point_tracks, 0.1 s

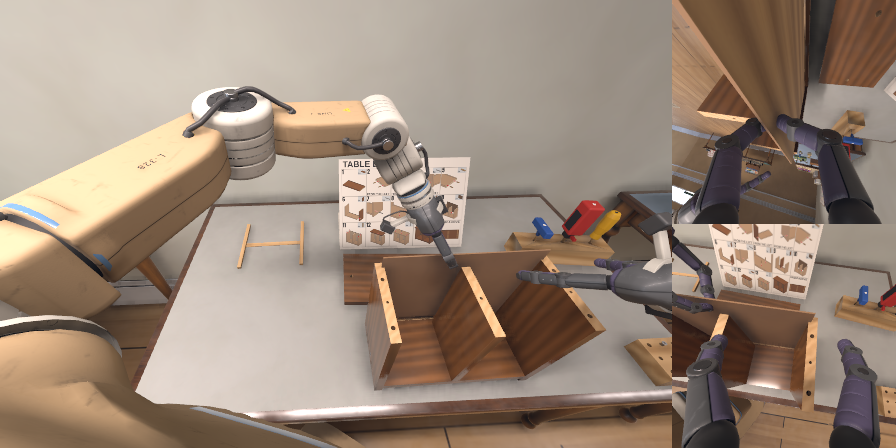R 385 76 440, -12 2 99, 99 -12 12, 126, tips 0 -75 146, 0 73 147. L 228 67 535, 54 75 39, 7 -50 86, 0, tips 0 -2 142, 0 -14 144. Base. Head 28 44. Camera 701, 0 -72 -70
0: (663.6, 283.3, 0.321)
1: (526.7, 274.9, 0.431)
2: (603.8, 262.5, 0.449)
3: (0.000, -0.075, 0.146)
4: (0.000, 0.073, 0.147)
10: (423.8, 210.7, 0.488)
11: (446.6, 253.2, 0.543)
12: (449.6, 259.2, 0.526)
13: (0.000, -0.002, 0.142)
14: (0.000, -0.014, 0.144)
base: (0.000, 0.000, 0.000)
head: (0.487, 0.767)

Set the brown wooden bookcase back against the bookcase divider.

0: (669.9, 285.1, 0.316)
1: (529.9, 276.3, 0.427)
2: (607.6, 263.7, 0.445)
3: (0.000, -0.074, 0.146)
10: (422.1, 215.7, 0.497)
11: (444.8, 256.9, 0.552)
12: (447.7, 263.0, 0.535)
13: (0.000, -0.028, 0.122)
14: (0.000, 0.032, 0.105)
